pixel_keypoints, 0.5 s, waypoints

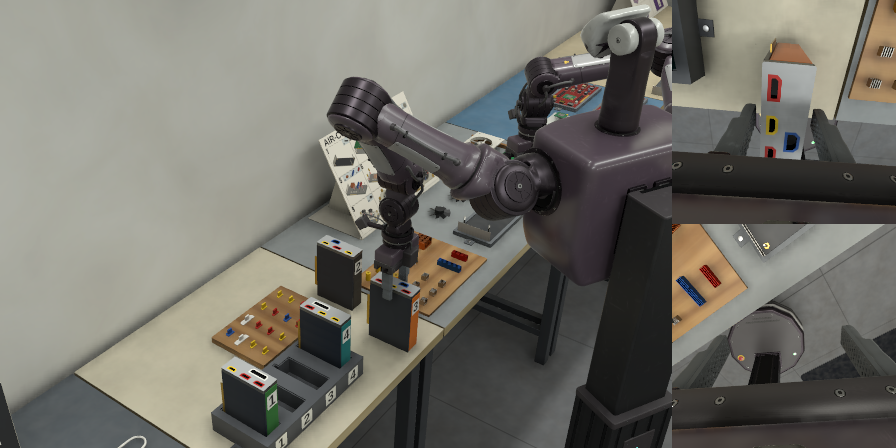R 480 -114 2026, 0 85 53, 91 -22 36, 110. L 132 141 1784, 0 85 53, 59 -43 69, 54. Base. Camera 1221, 0 -85 -53

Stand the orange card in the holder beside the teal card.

R693368500 L560527500564586496552603505 B500500500
